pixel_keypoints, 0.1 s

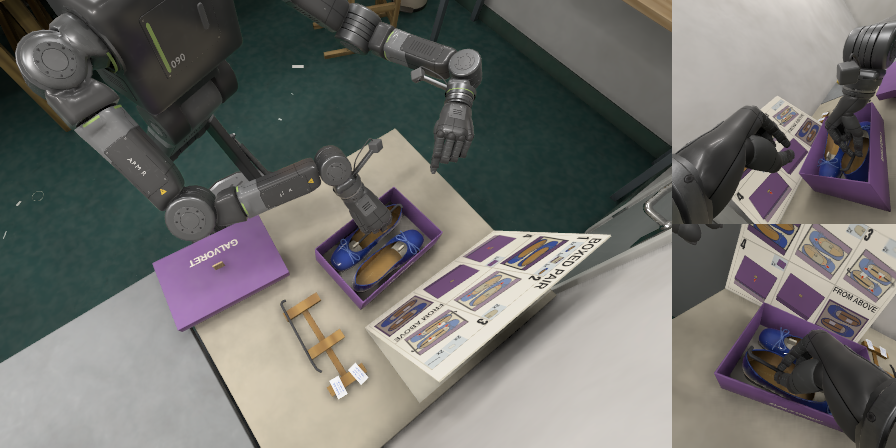R 111 -10 935, 22 25 94, 61 72 -33, 0, tips 15 40 125, 16 56 126, 6 44 67, -10 41 60, -21 41 54. L 220 -129 831, -17 87 47, 20 -44 88, 0, tips 15 -37 125, 16 -56 126, 6 -43 74, -10 -40 66, -21 -39 59. Base. Camera 902, 1 -42 -91

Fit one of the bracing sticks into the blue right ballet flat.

R535474502538492502543501502t501507498i501493498m500500501r500500500l501499501 L614332500t500501500i500500500m500499500r500500500l501500500 B500500500
